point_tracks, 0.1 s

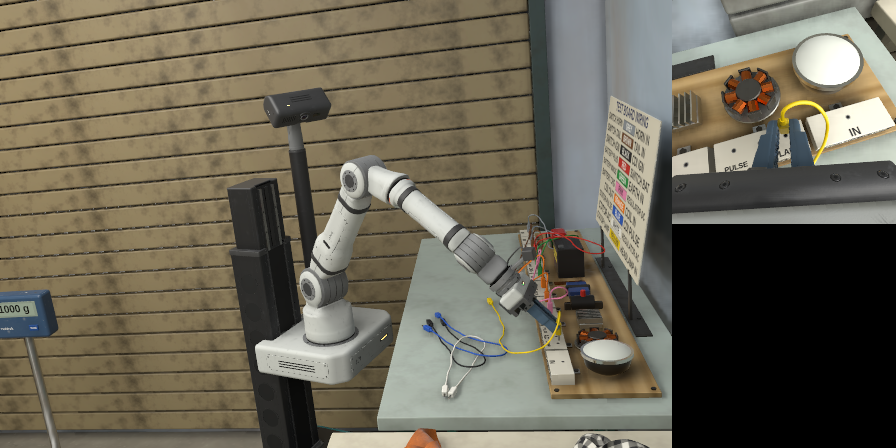R 465 215 1496, 73 67 -11, -39 28 -88, 11. Base. Camera 1534, -12 -96 -25
0: (509.8, 285.1, 1.509)
1: (553.2, 320.6, 1.509)
2: (551.5, 326.4, 1.482)
base: (0.000, 0.000, 0.000)

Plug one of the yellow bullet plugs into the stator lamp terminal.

0: (509.3, 286.1, 1.510)
1: (552.3, 322.5, 1.506)
2: (551.2, 326.3, 1.488)
